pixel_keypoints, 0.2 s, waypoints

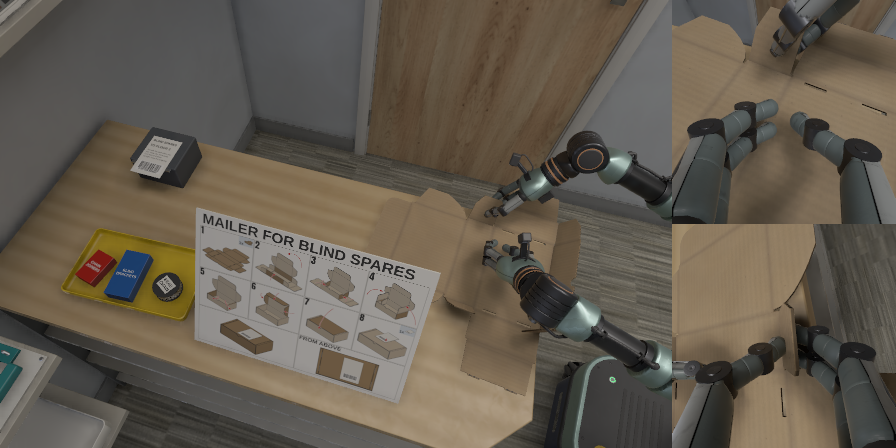R 361 -29 1059, -65 51 56, 36 -45 82, 0, tips 0 -5 143, 12 10 146, -12 9 145. L 365 55 1004, 0 -33 94, 100 1 1, 11, tips 0 14 145, 12 -13 146, -12 -14 147. Base. Camera 905, 1 -53 -84

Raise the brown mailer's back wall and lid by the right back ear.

R691435504646481502646476502t500515492i500483491m500490496 L684571501670536501654536501t500500500i500500500m500500500 B500500500
